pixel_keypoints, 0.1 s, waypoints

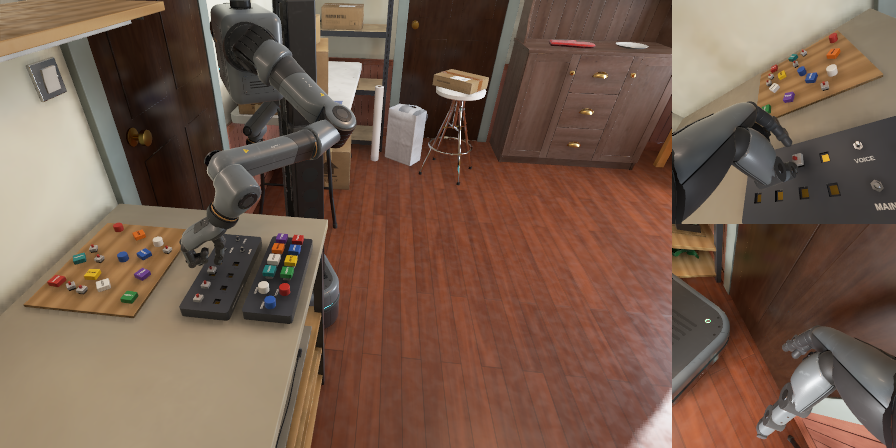R -402 -238 1886, 22 74 63, -90 40 -15, 96, tips 17 -13 122, 29 106 123, 6 107 125, -18 107 121. L -295 85 910, 3 78 63, 98 -14 14, 12, tips 17 -26 123, 25 -66 125, 6 -44 75, -13 -40 66. Base. Camera 1468, 1 -82 -58

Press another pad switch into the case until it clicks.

R406392500 L356496496380552500363557500t500501500i500500500m500500500r500500500 B500500500
